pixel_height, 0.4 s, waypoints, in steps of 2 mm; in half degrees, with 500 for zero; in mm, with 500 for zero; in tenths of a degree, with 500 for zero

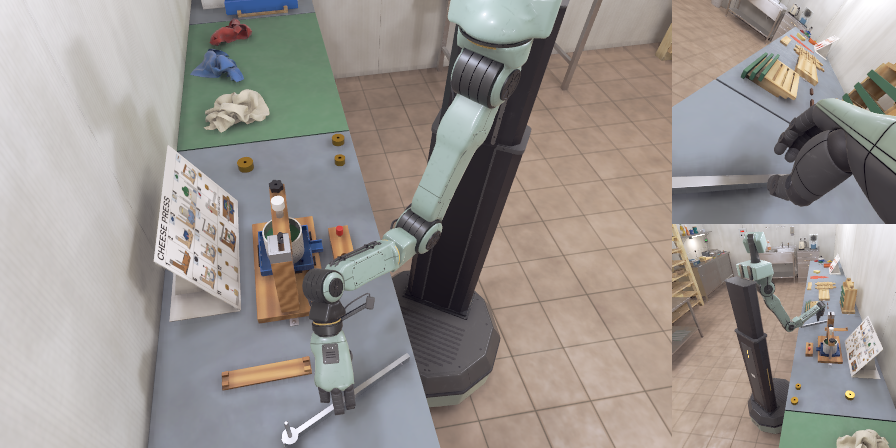R -11 1049 409, 5 99 -10, 6 -11 -99, 30, tips 19 32 149, 30 81 151, 8 81 150, -13 48 80. Base. Camera 1969, -2 75 66, 100 3 0

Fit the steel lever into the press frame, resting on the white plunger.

R342392457508450507499t500500500i500500500m500500500r500500500 B500500500
